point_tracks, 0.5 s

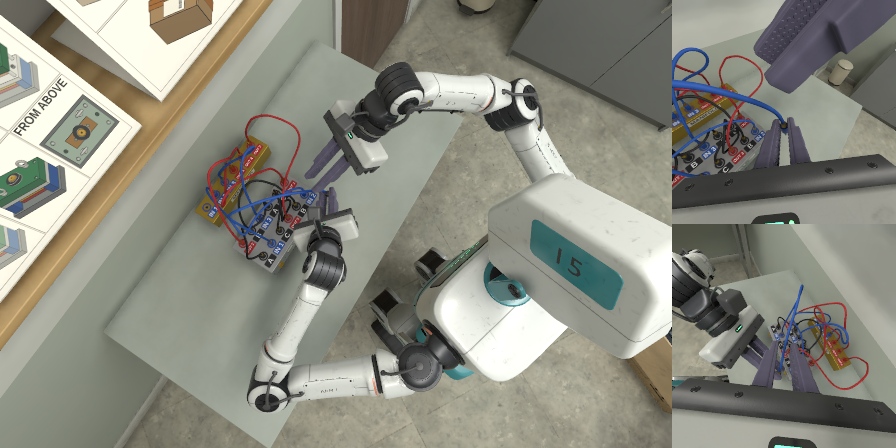R -42 -90 738, -54 46 71, -47 -86 20, 22. L -19 -70 861, 1 -60 80, 94 -27 -22, 13. Base. Camera 1085, 0 -22 -97
0: (347.7, 143.4, 0.654)
1: (319.3, 187.8, 0.734)
2: (310.0, 170.9, 0.742)
10: (325.1, 223.8, 0.765)
11: (333.4, 191.9, 0.858)
12: (320.5, 195.8, 0.865)
base: (0.000, 0.000, 0.000)

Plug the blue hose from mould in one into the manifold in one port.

0: (370.2, 124.5, 0.626)
1: (338.1, 172.9, 0.707)
2: (328.2, 155.5, 0.715)
10: (325.3, 223.9, 0.765)
11: (330.9, 192.6, 0.859)
12: (323.0, 195.1, 0.863)
